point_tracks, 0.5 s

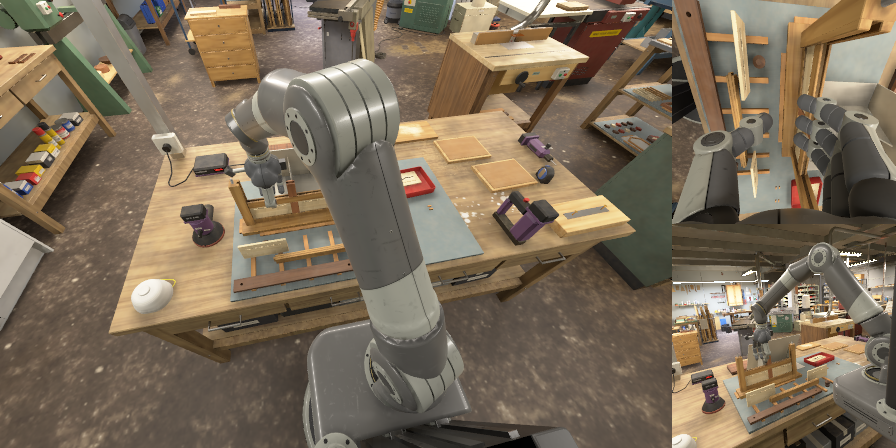R -209 -91 825, -2 51 86, -19 -84 50, 30, tips 0 -28 175, 30 26 178, 0 26 178, -30 26 178. Base. Head -11 53. Camera 847, 0 -60 -80
0: (263.2, 169.7, 0.722)
1: (271.8, 201.3, 0.812)
2: (270.7, 189.2, 0.838)
3: (0.000, -0.028, 0.175)
4: (0.030, 0.026, 0.178)
5: (0.000, 0.026, 0.178)
6: (-0.030, 0.026, 0.178)
base: (0.000, 0.000, 0.000)
head: (-0.190, 0.930)

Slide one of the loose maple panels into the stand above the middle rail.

0: (250.5, 207.5, 0.736)
1: (260.4, 234.4, 0.826)
2: (259.6, 221.4, 0.851)
4: (0.030, 0.025, 0.178)
6: (-0.030, 0.026, 0.179)
